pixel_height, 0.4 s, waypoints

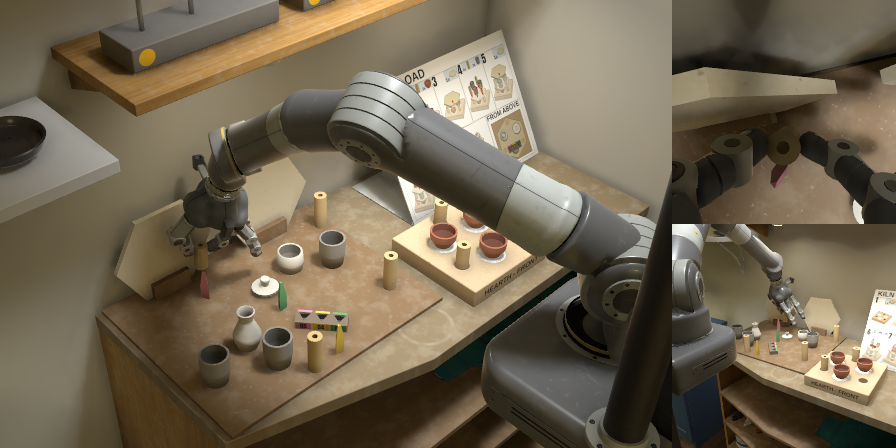R -244 1059 1327, -31 91 26, 87 16 47, 21, tips 0 -23 175, 30 101 174, 0 21 178, -30 101 174. Base. Camera 1163, 0 60 80, 100 -1 0

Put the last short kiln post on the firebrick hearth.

R230222148500516500485t500510497i500494502m500482493r500494502 B501500500
